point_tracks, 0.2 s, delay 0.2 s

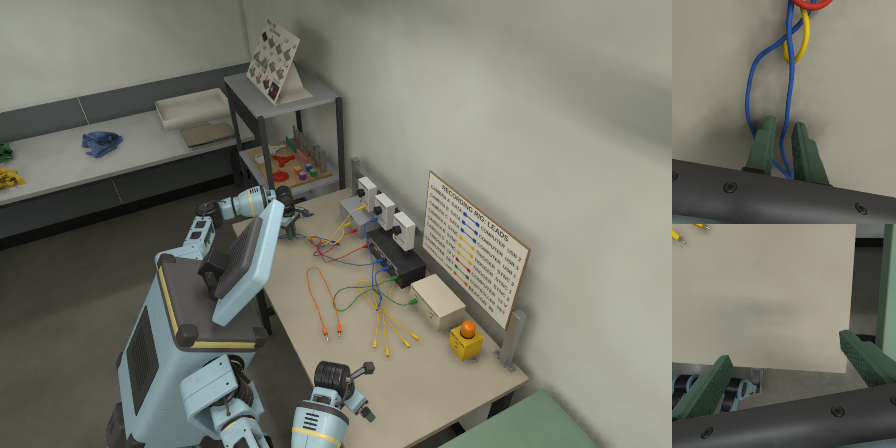R 54 488 1245, 30 58 76, 65 45 -61, 110. L -194 51 1999, 10 80 60, -47 56 -68, 18. Base. Camera 1310, -4 -78 -63
0: (342.1, 387.7, 1.154)
1: (339.1, 385.2, 1.284)
2: (371.4, 418.0, 1.205)
10: (286.6, 212.6, 1.927)
11: (288.7, 237.2, 1.986)
12: (293.3, 232.2, 2.012)
base: (0.000, 0.000, 0.000)

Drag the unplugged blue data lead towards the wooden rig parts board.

0: (342.2, 387.7, 1.154)
1: (339.2, 385.3, 1.284)
2: (371.4, 418.1, 1.205)
10: (286.9, 214.6, 1.934)
11: (288.9, 239.0, 1.993)
12: (293.5, 234.0, 2.018)
